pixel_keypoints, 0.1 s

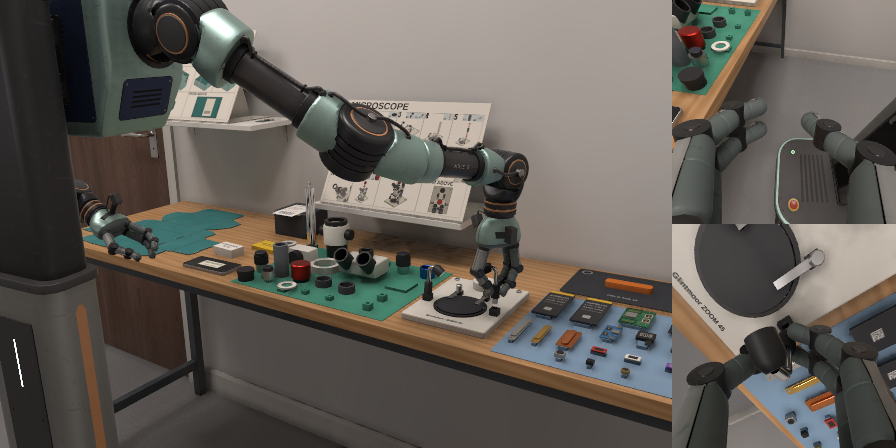R 308 123 1227, 1 96 29, 91 -13 39, 7, tips 0 -13 145, 12 11 146, -12 11 146. L -432 64 1420, 79 54 -29, -48 25 -84, 30, tips 0 24 145, 12 -23 146, -12 -23 146. Base. Camera 532, -3 -96 -27

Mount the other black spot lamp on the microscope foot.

R660513503652601504661599502t500508497i500494498m500493497 L272498500301545502315537498t500500500i500500500m500500500 B500500500
